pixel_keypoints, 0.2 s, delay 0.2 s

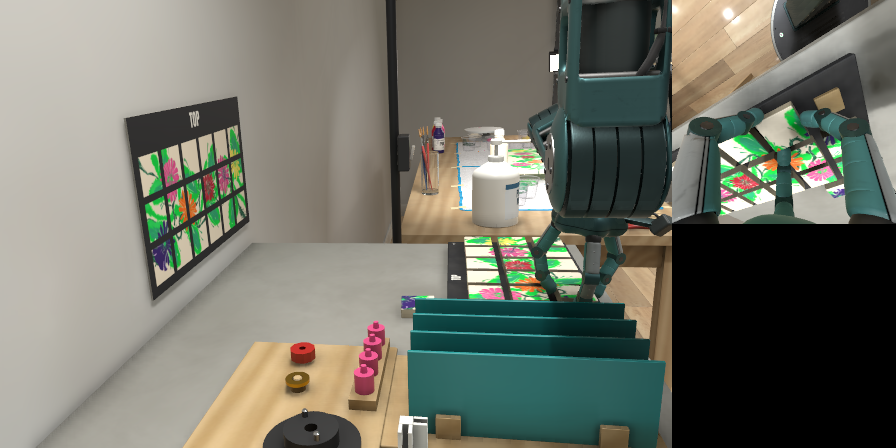R 344 96 826, -3 95 30, -94 7 -33, 51, tips 0 -36 152, 26 15 151, -30 17 152. Base. Camera 366, -5 -96 -27

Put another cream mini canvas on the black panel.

R751474498759589499715598497t500498500i503501500m497501500 B500500500
